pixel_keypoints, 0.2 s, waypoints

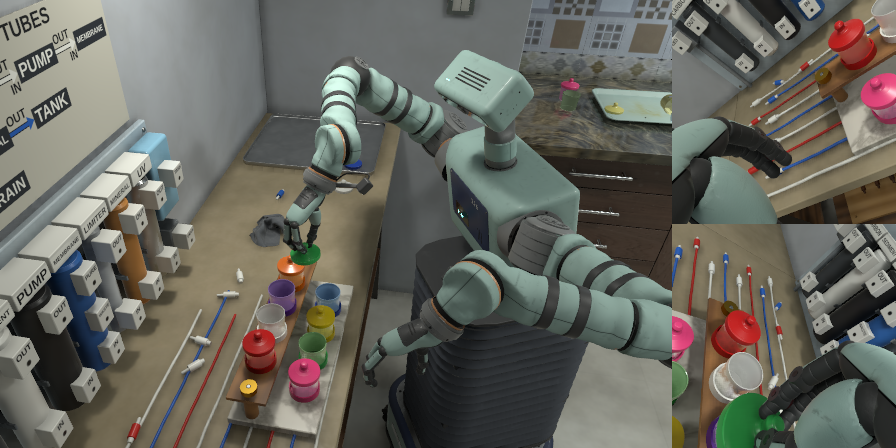R -61 41 1025, 2 81 59, -77 38 -51, 5, tips 12 28 104, 20 45 105, 5 46 105. L 93 227 819, 0 81 59, 98 -12 17, 64, tips 13 -1 105, 20 -77 105, 5 -78 105. Base. Camera 1727, 0 -81 -59

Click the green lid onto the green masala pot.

R467478463474556463465563465t501514495i498493497m500493497 L565637500586713501531727500t500500500i500500500m500500500 B500500500
